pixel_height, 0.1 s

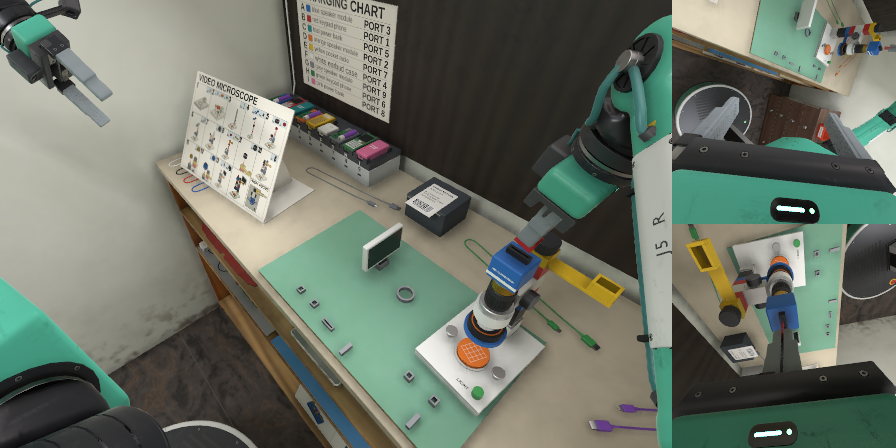R 226 307 308, -13 97 21, -80 2 -60, 1. L -384 245 552, 61 76 -22, 57 -62 -54, 110. Camera 651, -2 68 73, 100 3 0

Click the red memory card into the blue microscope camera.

R530233342500500500499 L099105406
